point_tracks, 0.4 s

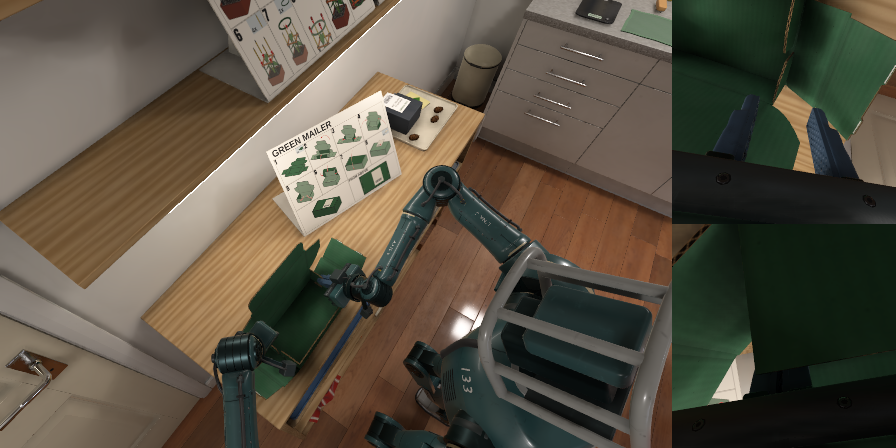R -37 159 1040, -64 -2 77, -55 70 -44, 2. L -168 280 831, 0 27 96, -57 79 -22, 44. Base. Camera 1863, 0 -53 -85
0: (350.6, 285.4, 0.948)
1: (324.3, 276.2, 1.045)
2: (319.9, 282.1, 1.035)
10: (248.5, 350.2, 0.715)
11: (252.0, 359.4, 0.824)
12: (269.2, 334.9, 0.838)
base: (0.000, 0.000, 0.000)

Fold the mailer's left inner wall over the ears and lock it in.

0: (349.9, 286.1, 0.954)
1: (324.2, 278.1, 1.052)
2: (320.2, 283.5, 1.043)
10: (209.6, 408.1, 0.691)
11: (225.1, 397.2, 0.810)
12: (239.8, 374.0, 0.811)
